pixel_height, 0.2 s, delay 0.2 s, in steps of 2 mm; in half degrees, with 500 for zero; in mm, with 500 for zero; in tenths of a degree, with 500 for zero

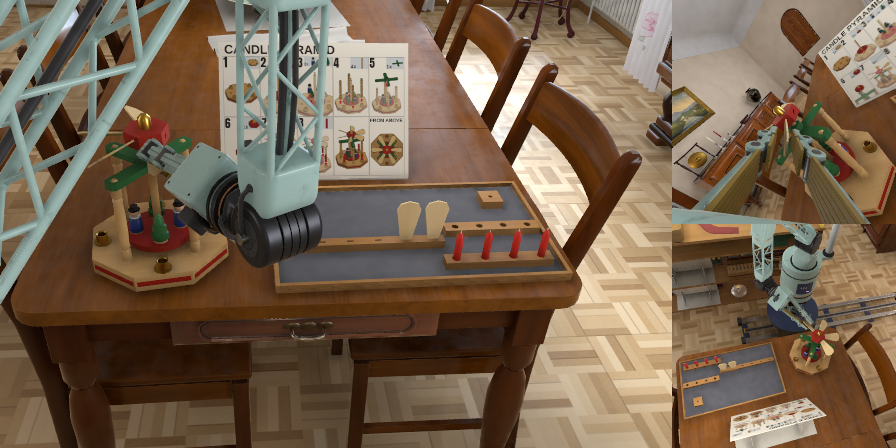R -258 537 940, -61 18 77, 55 80 24, 28. Base. Camera 1544, 2 57 82, 100 -4 0

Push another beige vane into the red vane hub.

R166163506
